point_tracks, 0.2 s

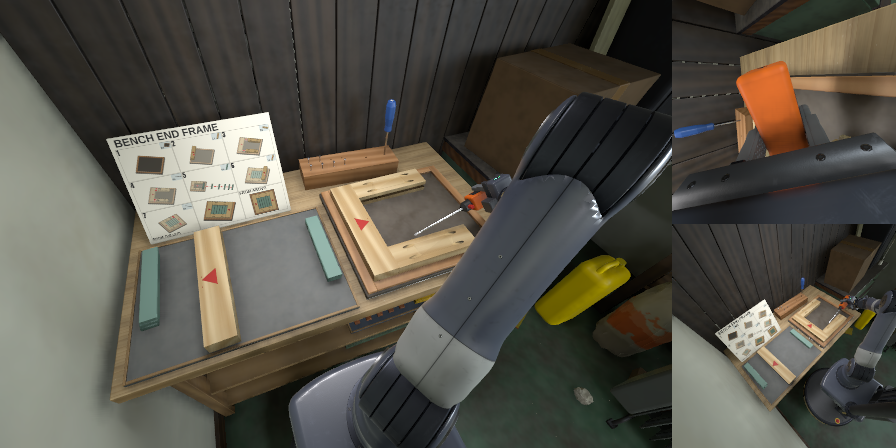R 398 -77 793, -8 -16 98, 49 86 18, 42. Base. Head -20 49. Camera 680, 0 -66 -75
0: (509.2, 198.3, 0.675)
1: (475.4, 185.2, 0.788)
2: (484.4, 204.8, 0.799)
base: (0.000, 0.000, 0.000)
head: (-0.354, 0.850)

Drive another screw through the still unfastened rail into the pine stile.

0: (495.2, 183.5, 0.676)
1: (462.6, 170.5, 0.785)
2: (471.3, 185.8, 0.799)
head: (-0.352, 0.848)
